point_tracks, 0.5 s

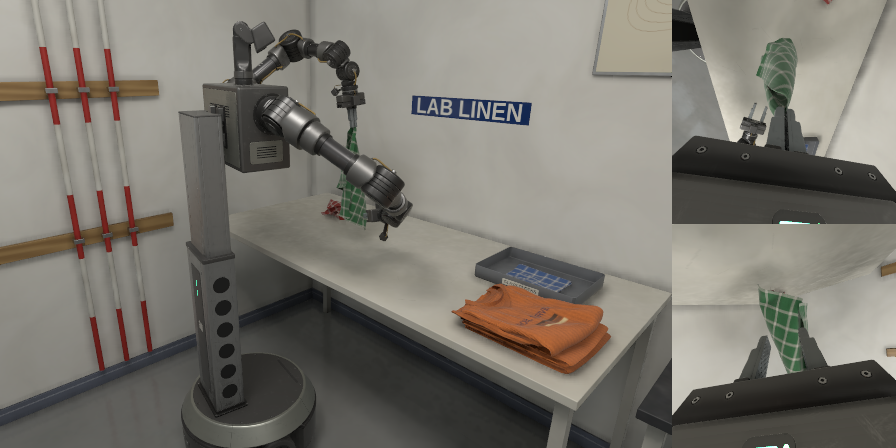R 141 -35 1832, -34 0 94, -94 11 -33, 40. L 71 -408 1895, 12 94 32, 84 -27 47, 2. Base. Camera 736, 1 -95 -32
0: (383.8, 213.6, 1.719)
1: (377.5, 213.3, 1.842)
2: (363.6, 214.8, 1.822)
10: (349.1, 93.2, 1.856)
11: (354.6, 122.9, 1.900)
12: (350.1, 123.8, 1.890)
base: (0.000, 0.000, 0.000)

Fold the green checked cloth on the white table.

0: (380.8, 209.9, 1.723)
1: (374.6, 210.3, 1.846)
2: (360.7, 210.6, 1.825)
10: (349.1, 93.1, 1.856)
11: (354.4, 122.9, 1.900)
12: (350.4, 123.7, 1.890)
base: (0.000, 0.000, -0.001)
